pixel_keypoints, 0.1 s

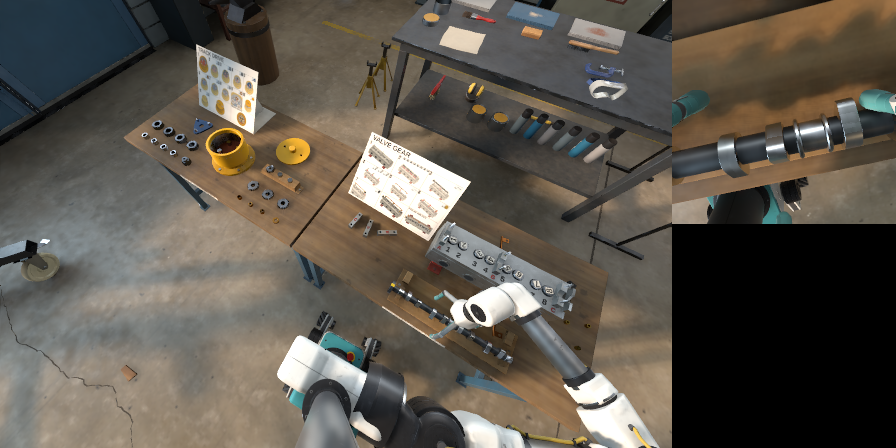R 390 341 899, 0 45 89, 23 87 -44, 139, tips 0 -76 200, 66 38 200, -66 38 200. Base. Camera 1013, -1 -44 -90

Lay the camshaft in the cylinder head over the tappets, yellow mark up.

R621636508598606509617680505t500500500i500500500m500500500
